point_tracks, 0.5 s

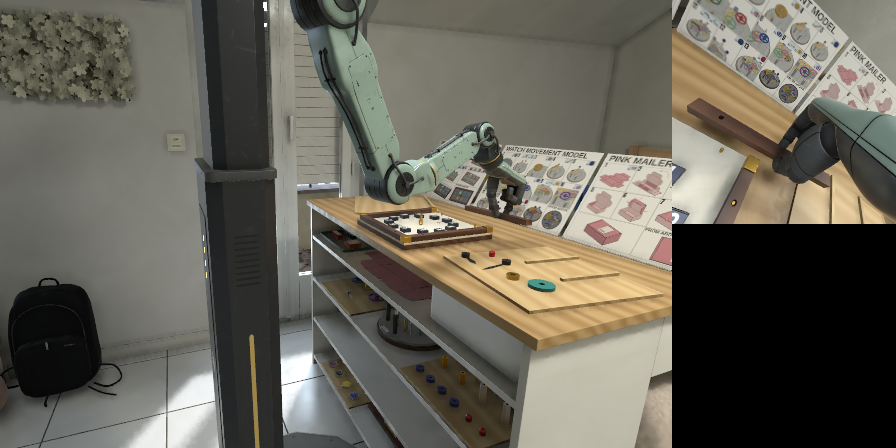R 506 -37 1244, 0 97 25, 95 -8 30, 6, tips 19 38 148, 21 73 149, 8 54 76, -14 52 67. Base. Camera 371, 0 -97 -25
0: (504.6, 171.8, 1.214)
1: (496.9, 211.3, 1.240)
2: (504.0, 210.7, 1.248)
3: (0.019, 0.038, 0.148)
4: (0.021, 0.073, 0.149)
5: (0.008, 0.054, 0.076)
6: (-0.014, 0.052, 0.067)
base: (0.000, 0.000, 0.000)

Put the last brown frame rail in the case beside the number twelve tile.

0: (469.9, 169.2, 1.329)
1: (464.1, 205.3, 1.356)
2: (469.0, 204.9, 1.363)
3: (0.022, 0.055, 0.143)
4: (0.024, 0.057, 0.144)
5: (0.008, 0.054, 0.075)
6: (-0.014, 0.052, 0.068)
